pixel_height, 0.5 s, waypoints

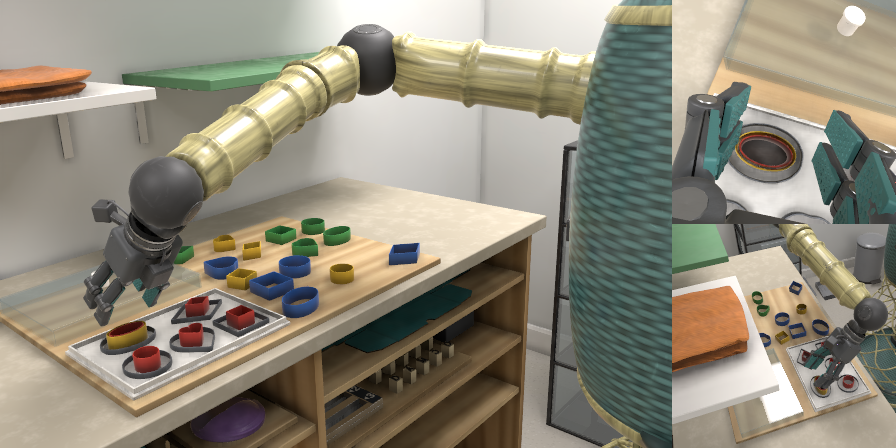R -321 383 879, -47 77 44, 67 0 74, 64. Camera 469, -1 31 95, 100 4 0

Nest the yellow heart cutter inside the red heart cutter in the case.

R176246089499477499500
